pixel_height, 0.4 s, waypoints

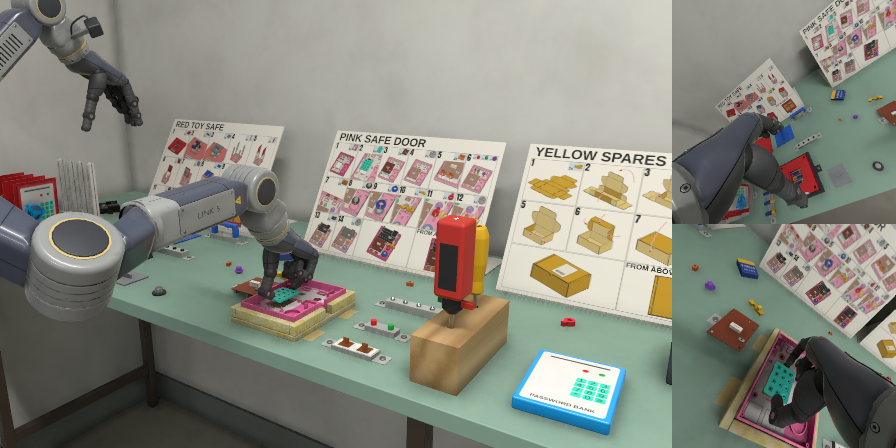R -96 392 967, -9 100 0, 57 5 82, 32, tips 16 14 112, 15 78 111, 6 45 62, -10 43 56, -22 42 51. L -433 111 1157, 0 100 0, -52 0 -86, 96, tips 15 12 123, 21 -106 124, 4 -106 125, -13 -107 122, -28 -104 102. Base. Camera 428, 0 27 96, 100 1 0

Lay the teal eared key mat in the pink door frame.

R282294033500500500486t499504499i500497500m500500500r500500501l501500501 L112121317500500500500
